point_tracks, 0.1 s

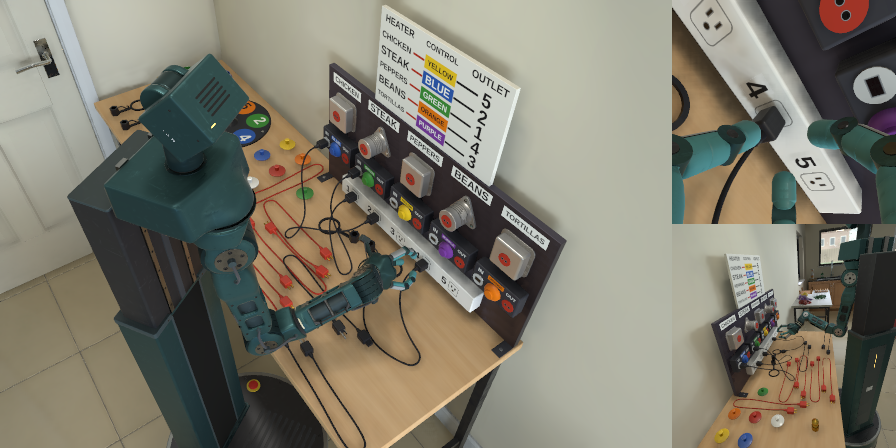R 194 108 1523, 74 -12 67, 68 13 -73, 40, tips 0 -28 152, 24 14 153, -24 14 152. Base. Camera 1308, 1 -68 -73
0: (376.2, 270.6, 1.444)
1: (398.5, 260.9, 1.545)
2: (415.6, 265.0, 1.502)
3: (0.000, -0.028, 0.152)
4: (0.024, 0.014, 0.153)
5: (-0.024, 0.014, 0.152)
base: (0.000, 0.000, 0.000)

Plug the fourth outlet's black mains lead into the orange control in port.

0: (372.8, 270.2, 1.435)
1: (395.2, 259.1, 1.537)
2: (412.2, 264.7, 1.495)
4: (0.025, 0.014, 0.153)
5: (-0.025, 0.014, 0.152)
